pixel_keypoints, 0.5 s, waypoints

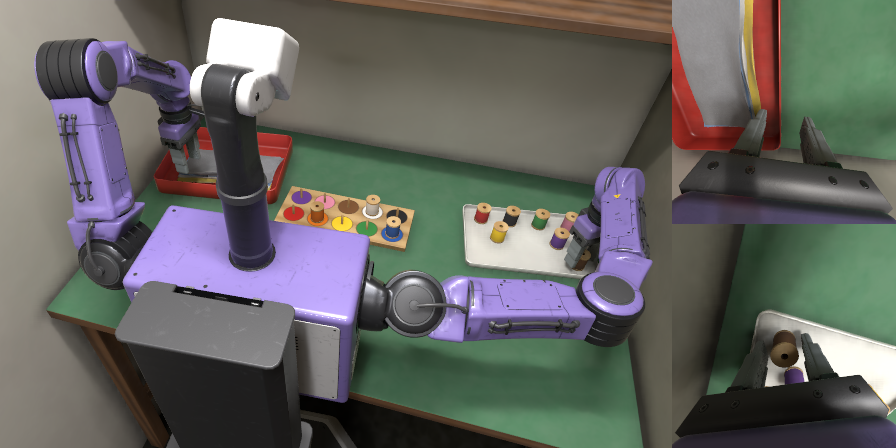R 555 75 1156, -2 70 71, -94 22 -25, 48. L -355 -152 1230, -1 71 71, -31 67 -67, 48. Base. Camera 1699, 2 -70 -71

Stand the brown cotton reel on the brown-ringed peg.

R762494502754543502729554502 L342341500
